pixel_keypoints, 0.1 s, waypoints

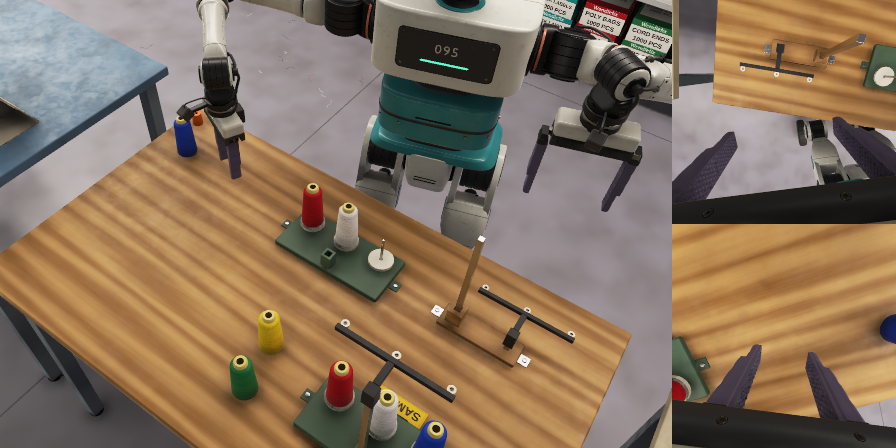R -250 -142 1469, -3 64 77, -48 -68 55, 60. L 415 -55 1119, -3 64 76, -95 -25 17, 128. Base. Camera 1144, 3 -64 -76

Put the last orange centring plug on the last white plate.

R387353504399427504387395504 L751379500687438500770468500 B500500500
